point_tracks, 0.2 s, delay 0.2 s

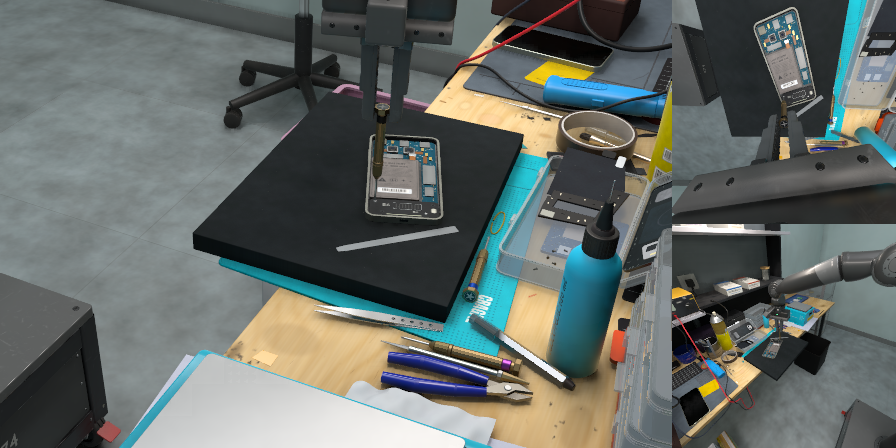R 42 -108 859, -3 82 57, 99 10 -9, 13. Camera 532, 4 -82 -57
0: (390.9, -24.1, 0.791)
1: (363.6, 102.4, 0.861)
2: (400.0, 105.8, 0.858)

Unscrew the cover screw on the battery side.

0: (390.1, -26.9, 0.789)
1: (368.5, 106.3, 0.850)
2: (393.4, 96.7, 0.866)
